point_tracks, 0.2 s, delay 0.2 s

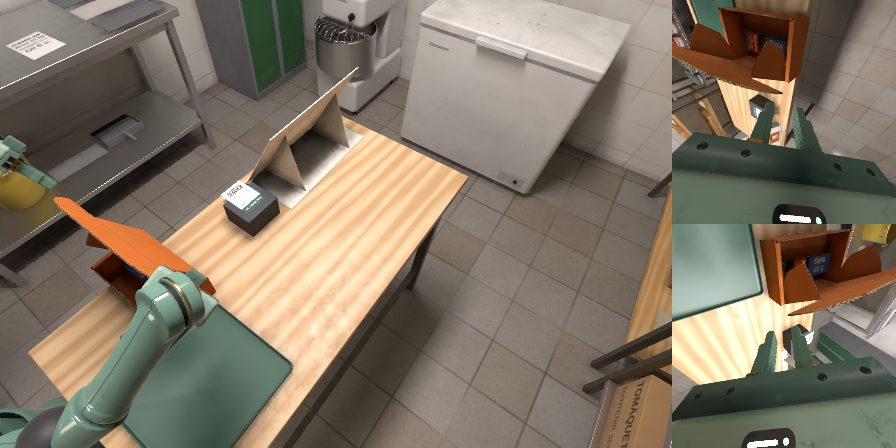R -282 125 700, -27 7 96, -79 -59 -18, 21. L -671 -96 856, 57 55 61, -61 -22 76, 27. Base. Camera 911, 0 -59 -81
0: (178.8, 296.5, 0.584)
1: (196.9, 294.5, 0.703)
2: (178.3, 282.4, 0.696)
10: (-11.2, 147.5, 0.783)
11: (47.9, 180.7, 0.874)
12: (48.0, 183.3, 0.838)
base: (0.000, 0.000, 0.000)

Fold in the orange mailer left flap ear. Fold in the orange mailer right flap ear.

0: (174.2, 276.7, 0.588)
1: (209.0, 292.5, 0.713)
2: (156.1, 255.6, 0.693)
10: (-2.3, 142.1, 0.771)
11: (54.1, 176.3, 0.889)
12: (56.6, 182.2, 0.799)
